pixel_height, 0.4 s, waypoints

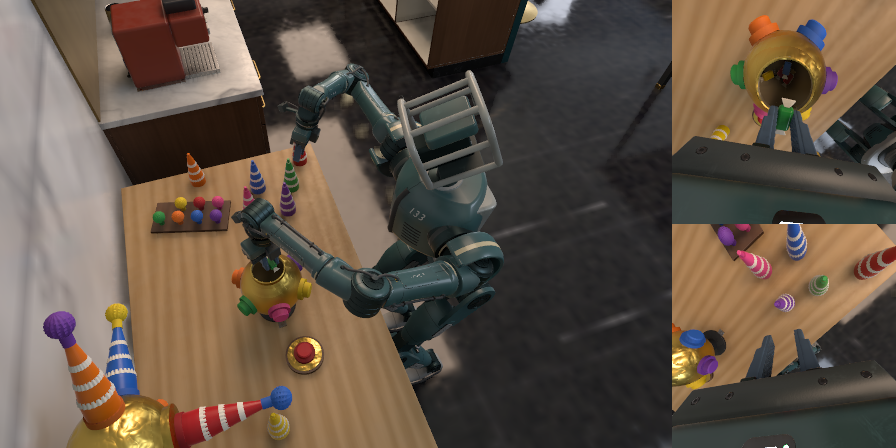R -128 1064 1040, -24 97 -7, 29 14 95, 29. L -184 1056 640, 1 100 0, 78 -1 63, 19. Base. Camera 1334, -1 81 59, 100 1 0

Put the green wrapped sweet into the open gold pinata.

R298153271 L266262256500511501497 B500500500
